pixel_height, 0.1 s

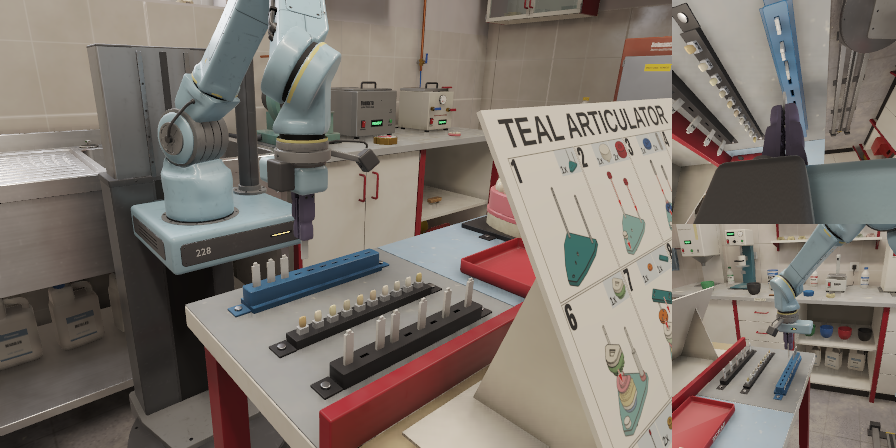R -41 190 548, 0 100 0, -61 0 79, 2. Base. Camera 283, 0 32 95, 100 -1 0

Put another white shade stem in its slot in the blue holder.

R296237080500500500498
